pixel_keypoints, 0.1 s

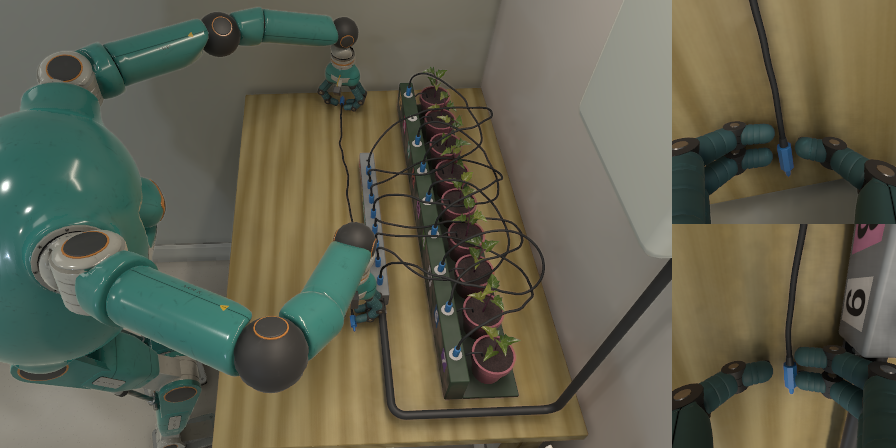R 28 186 1132, -2 66 76, 100 -5 6, 18, tips 0 -18 130, 12 17 131, -12 17 131. L 16 -321 1541, -1 58 82, -97 -21 14, 17, tips 0 18 129, 12 -16 129, -12 -17 130. Base. Camera 1009, -1 -62 -78

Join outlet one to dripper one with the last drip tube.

R507587502499640501514637502t500500499i500500500m500500500 L506272503496323503512327502t500501500i500498501m500500501 B500500500
